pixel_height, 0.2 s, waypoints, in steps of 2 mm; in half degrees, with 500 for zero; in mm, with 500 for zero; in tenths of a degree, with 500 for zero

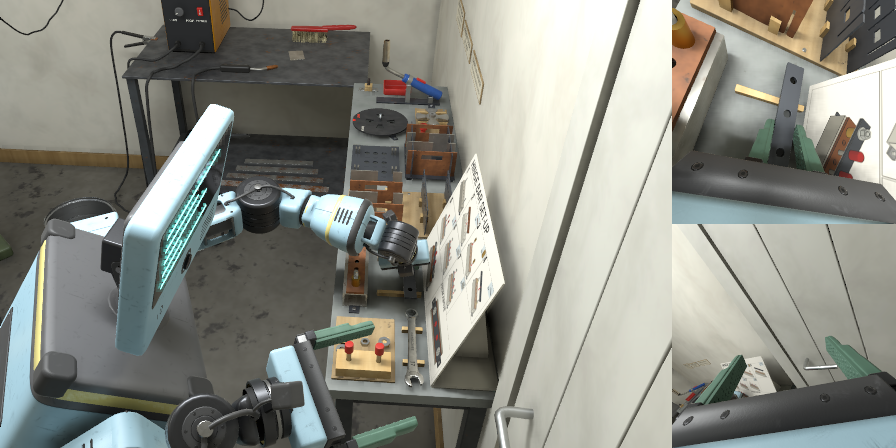R 60 567 449, 92 7 39, 36 29 -89, 110. L 183 980 1102, 21 81 55, 97 -22 -5, 28. Base. Camera 1827, 1 61 79, 100 -1 0

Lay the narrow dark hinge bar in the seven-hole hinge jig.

R382375630 L404256437500500500473 B500500500
